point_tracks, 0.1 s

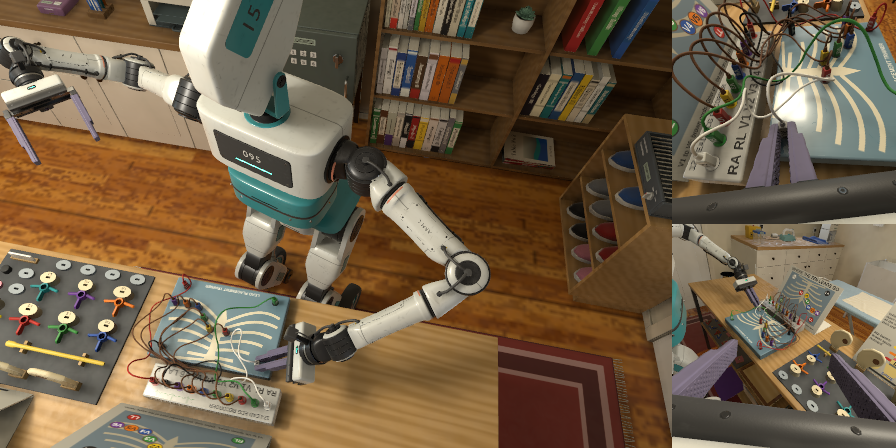R -647 -184 1038, 49 87 -2, -83 46 -31, 128. L -183 343 1068, -74 35 57, 1 -85 53, 11. Base. Camera 1145, 2 -53 -84
0: (40.8, 102.6, 1.040)
1: (95.8, 133.6, 1.061)
2: (32.5, 158.8, 1.015)
10: (294.2, 353.7, 0.999)
11: (261.3, 356.1, 1.076)
12: (260.1, 368.9, 1.059)
base: (0.000, 0.000, 0.000)

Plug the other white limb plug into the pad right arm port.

0: (40.9, 102.6, 1.040)
1: (95.9, 133.7, 1.061)
2: (32.6, 158.9, 1.015)
10: (294.5, 353.9, 1.000)
11: (262.1, 353.2, 1.081)
12: (260.2, 372.1, 1.056)
